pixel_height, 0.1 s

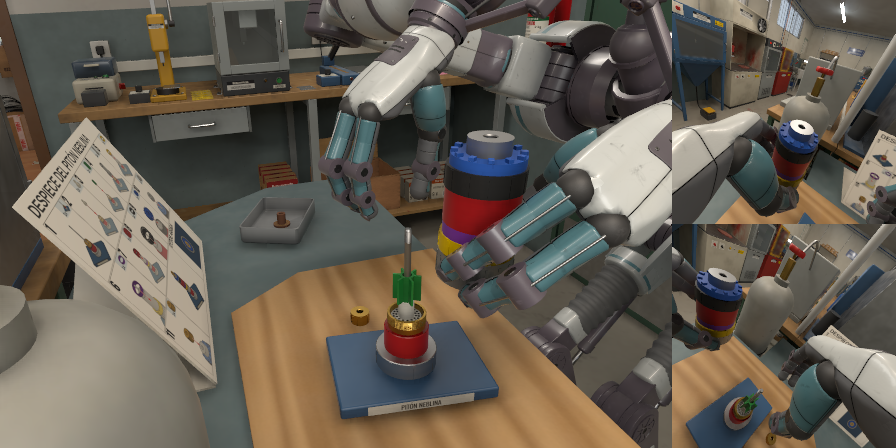R 52 193 506, 0 100 1, -87 1 -48, 54, tips 21 21 153, 34 95 155, 9 96 155. L 106 186 340, -65 68 32, 45 1 89, 50, tips 22 -22 153, 33 -92 155, 8 -93 155. Camera 427, -2 41 91, 100 4 0

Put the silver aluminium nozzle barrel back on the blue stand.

R370192217500500500499t500500500i500500500m500500500 L451227240499500499485t503471493i499516497m500514496
